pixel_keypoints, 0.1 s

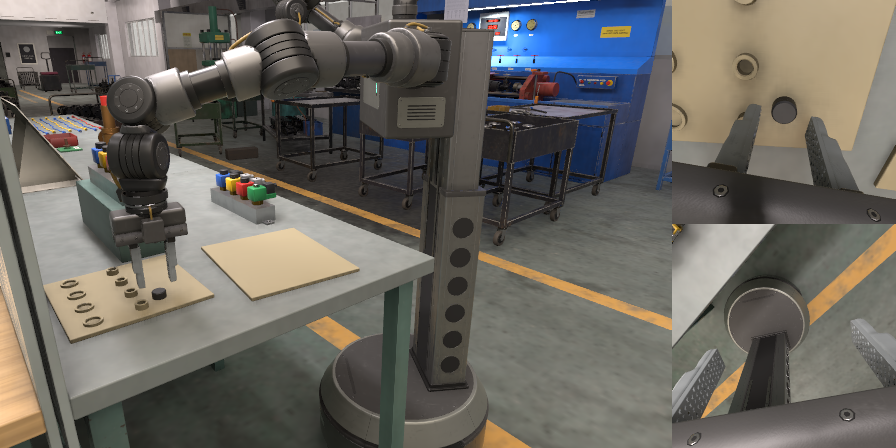R -129 -413 1440, 0 94 33, -13 -33 94, 110. L -306 90 812, 0 94 33, 86 -17 47, 40. Base. Camera 1253, 0 -94 -33

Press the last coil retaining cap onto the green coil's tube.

R456232500 L314494508340586508304598508 B500500500
